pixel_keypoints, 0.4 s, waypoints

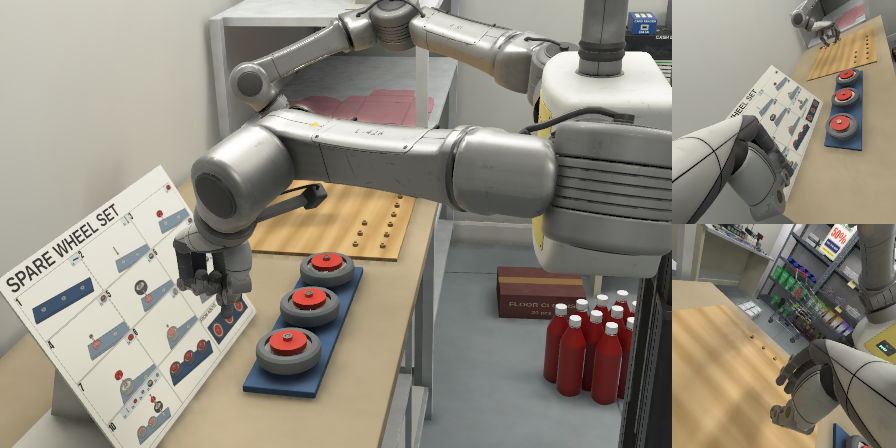R -47 -109 1690, 8 91 40, 100 -7 -5, 26, tips 15 30 134, 25 74 135, 7 70 135, -11 43 70. L -132 101 955, 3 91 41, 55 33 -77, 0, tips 23 -48 87, 19 -51 134, 7 -47 81, -11 -44 71. Base. Camera 708, -4 -91 -41

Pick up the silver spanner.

R468319553465399549480393559t500500500i500498500m500502500r500500502 L379488500392631500385621500t500500500i500499500m500500500r500500500 B500500500
